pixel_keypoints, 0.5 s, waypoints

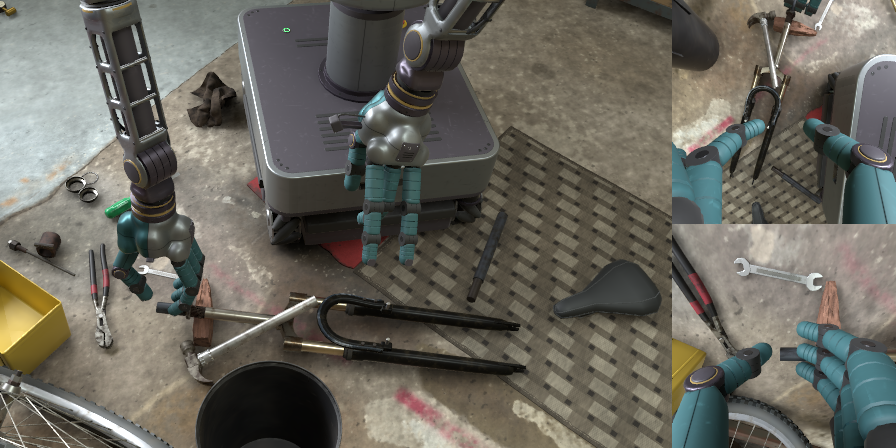R -375 145 1570, -10 74 67, 99 8 7, 38, tips 0 -34 232, 37 31 234, 0 33 234, -37 33 235. L 46 -53 1400, -31 66 68, -25 -75 62, 60, tips 0 46 232, 37 -164 206, 0 -43 235, -37 -164 207. Camera 1402, 7 -64 -76

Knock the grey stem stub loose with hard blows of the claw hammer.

R321544505308601505338604506t500500500i500500500m500500503r500502502 L545389500517437499528480501t500500500i500500500m500500500
